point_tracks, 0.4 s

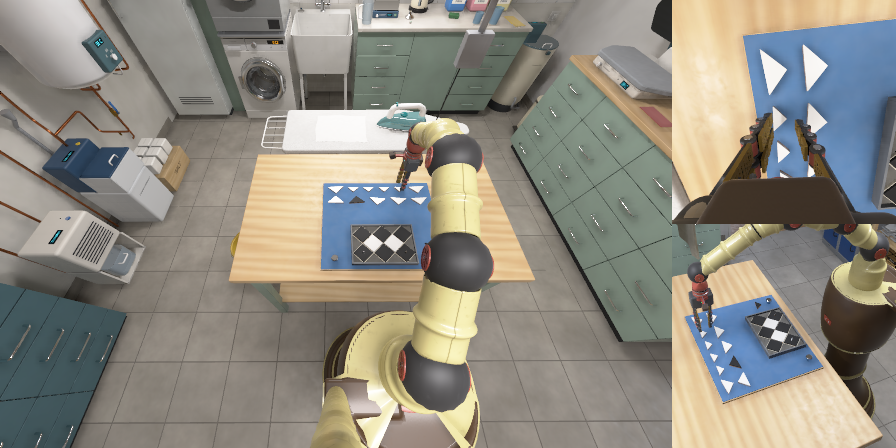R 313 -192 1110, 0 52 85, -5 85 -52, 35. Base. Camera 1809, 0 -51 -86
0: (408.0, 163.7, 1.007)
1: (400.7, 177.9, 1.124)
2: (401.8, 186.9, 1.095)
base: (0.000, 0.000, 0.000)

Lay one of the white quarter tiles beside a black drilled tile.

0: (407.4, 164.1, 1.016)
1: (400.3, 178.0, 1.133)
2: (401.1, 187.0, 1.105)
